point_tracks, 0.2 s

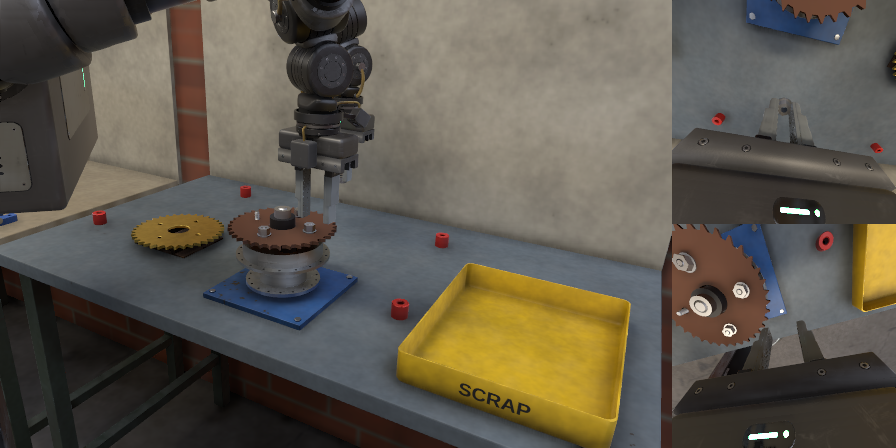R -29 -19 824, -3 93 35, 84 22 -50, 36. L 10 -99 1078, -4 93 36, -85 -22 47, 16. Base. Camera 471, 3 -93 -36
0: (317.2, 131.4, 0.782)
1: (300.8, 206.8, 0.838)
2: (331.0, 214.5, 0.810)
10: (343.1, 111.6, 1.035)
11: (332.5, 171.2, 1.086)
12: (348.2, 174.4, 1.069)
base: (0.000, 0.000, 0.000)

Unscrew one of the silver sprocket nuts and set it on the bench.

0: (311.9, 126.7, 0.825)
1: (297.6, 198.9, 0.881)
2: (324.8, 205.1, 0.856)
10: (349.8, 135.5, 1.066)
11: (344.4, 192.8, 1.117)
12: (350.4, 195.4, 1.102)
